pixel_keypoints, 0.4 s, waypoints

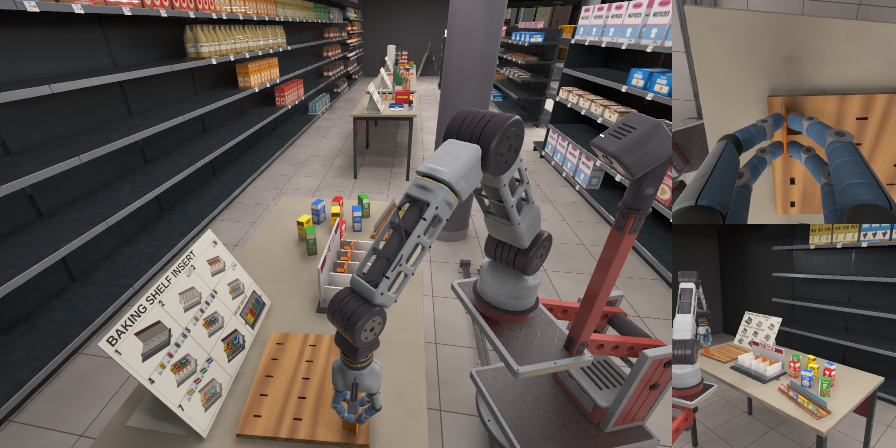R 43 372 698, 4 87 49, -99 -2 10, 1, tips 19 -7 147, 18 10 147, -18 10 147, -18 -7 147. Base. Camera 747, -4 -87 -49

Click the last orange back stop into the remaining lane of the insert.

R520676450524741455517741454t500533477i500455465m500456465r500545464 B500500500
